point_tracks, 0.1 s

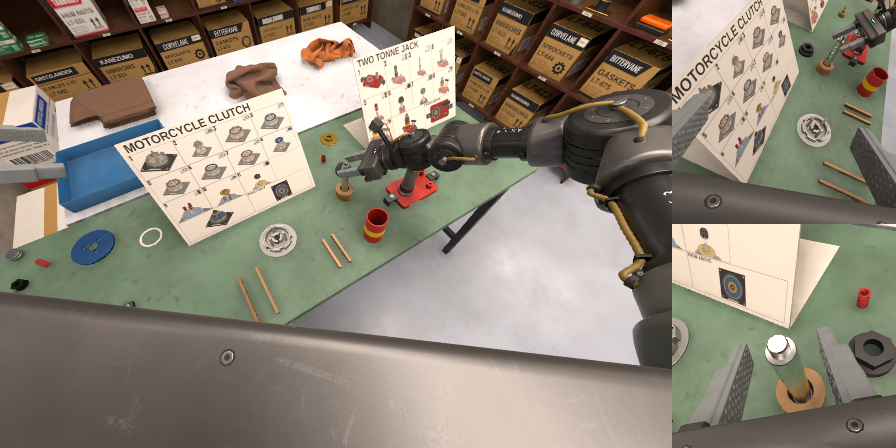R 28 -164 720, -77 3 63, 36 -80 48, 51. L -449 -111 389, 62 -23 75, 71 58 -40, 110. Base. Camera 671, 0 -51 -86
0: (382.7, 156.8, 0.644)
1: (340.6, 174.0, 0.703)
2: (349.1, 156.7, 0.737)
10: (-108.7, 152.5, 0.299)
11: (53.7, 171.7, 0.363)
12: (32.7, 132.4, 0.415)
base: (0.000, 0.000, 0.000)

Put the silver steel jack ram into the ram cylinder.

0: (382.4, 157.7, 0.646)
1: (340.5, 174.7, 0.705)
2: (349.0, 157.4, 0.739)
10: (-109.2, 152.8, 0.298)
11: (53.4, 171.9, 0.363)
12: (32.4, 132.5, 0.415)
